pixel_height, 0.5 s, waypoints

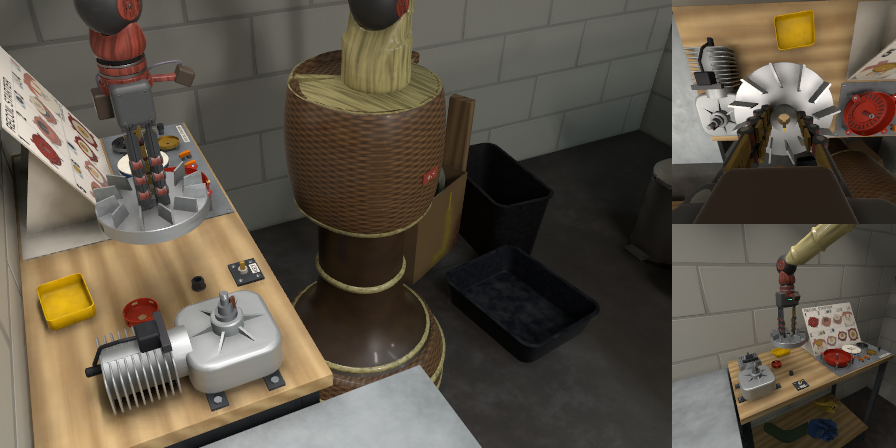R -286 504 802, 1 100 1, -43 0 90, 42. Base. Camera 718, 0 58 81, 100 0 0

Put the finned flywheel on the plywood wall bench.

R127184176500500500491 B500500500
